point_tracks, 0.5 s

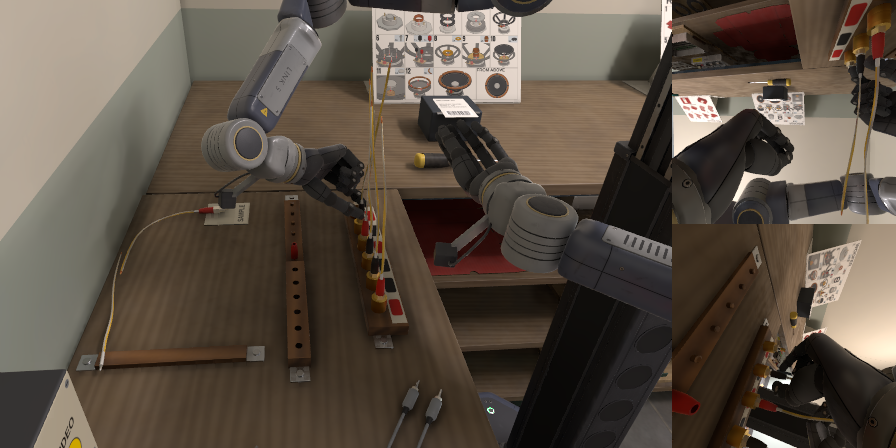R 36 -29 810, 75 62 23, 20 -54 81, 8, tips 15 31 124, 15 63 126, 7 44 74, -10 40 66, -22 39 59. L 159 -128 733, -44 -82 37, -37 -21 -91, 0, tips 15 -41 123, 22 -51 126, 4 -50 125, -12 -51 122, -27 -53 109. Base. Camera 493, 3 -83 -56
0: (299.7, 157.1, 0.783)
1: (355.7, 209.8, 0.799)
2: (358.6, 200.8, 0.821)
3: (0.015, 0.031, 0.124)
4: (0.015, 0.063, 0.126)
5: (0.007, 0.044, 0.074)
6: (-0.010, 0.040, 0.066)
7: (-0.022, 0.039, 0.059)
10: (490.3, 201.2, 0.689)
11: (443.4, 132.4, 0.724)
12: (445.7, 137.4, 0.742)
13: (0.015, -0.041, 0.123)
14: (0.022, -0.051, 0.126)
15: (0.004, -0.050, 0.125)
16: (-0.012, -0.051, 0.122)
17: (-0.027, -0.053, 0.109)
base: (0.000, 0.000, 0.000)

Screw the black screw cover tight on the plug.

0: (300.6, 156.9, 0.784)
1: (356.6, 208.5, 0.803)
2: (358.5, 202.2, 0.820)
3: (0.015, 0.036, 0.124)
4: (0.016, 0.058, 0.126)
5: (0.006, 0.043, 0.073)
7: (-0.021, 0.039, 0.059)
10: (489.8, 201.1, 0.689)
11: (443.0, 132.3, 0.724)
12: (445.3, 137.3, 0.742)
13: (0.015, -0.044, 0.123)
14: (0.021, -0.048, 0.125)
15: (0.005, -0.049, 0.124)
